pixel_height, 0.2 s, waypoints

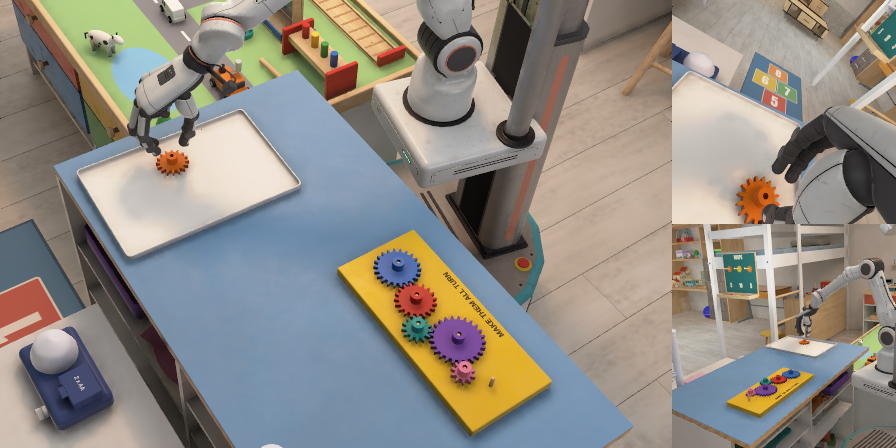R -276 1383 1372, 1 100 0, -95 1 -30, 39, tips 21 36 177, 33 96 178, 9 96 178, -14 57 94, -30 55 85. Camera 1455, 4 77 64, 100 -5 0

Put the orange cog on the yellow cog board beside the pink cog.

R168141072500500501499t500500500m500499500r500500500l500500500
